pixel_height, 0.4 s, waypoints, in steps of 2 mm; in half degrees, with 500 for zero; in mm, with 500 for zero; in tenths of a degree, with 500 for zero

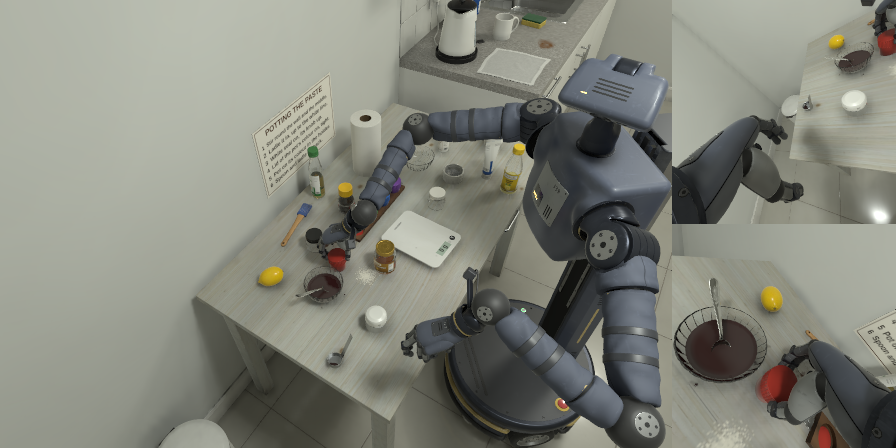R -82 1152 930, 6 100 -1, -96 6 26, 49, tips 15 13 125, 24 77 125, 6 78 125, -10 42 56, -22 42 51. L 143 1005 523, 0 100 0, 100 0 -1, 70, tips 15 -4 124, 24 -89 125, 6 -89 126, -10 -40 66, -21 -39 60. Base. Camera 1957, -5 73 68, 100 7 0

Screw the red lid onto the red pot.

R336256401502500507486t503536491i498484497m499480494r500500500l501499501 L428348476500500500501t500500500i500499500m500500500r500500499l500500500
